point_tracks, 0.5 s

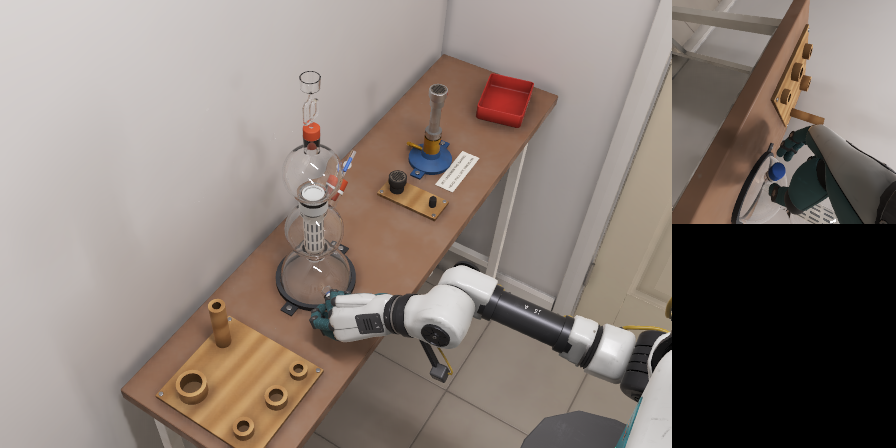R 5 136 1282, -31 -26 91, -91 35 -21, 38, tips 15 21 124, 25 74 125, 10 75 125, -10 42 58, -22 40 52. Base. Camera 1872, 0 -68 -74
0: (363.0, 333.3, 1.172)
1: (354.1, 298.3, 1.288)
2: (322.1, 311.5, 1.276)
3: (0.015, 0.021, 0.124)
4: (0.025, 0.074, 0.125)
5: (0.010, 0.075, 0.125)
6: (-0.010, 0.042, 0.058)
7: (-0.022, 0.040, 0.052)
base: (0.000, 0.000, 0.000)

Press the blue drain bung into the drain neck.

0: (380.8, 330.7, 1.106)
1: (368.6, 292.6, 1.223)
2: (327.3, 313.0, 1.204)
3: (0.015, 0.011, 0.124)
4: (0.024, 0.081, 0.125)
5: (0.007, 0.082, 0.125)
6: (-0.010, 0.040, 0.065)
7: (-0.021, 0.039, 0.057)
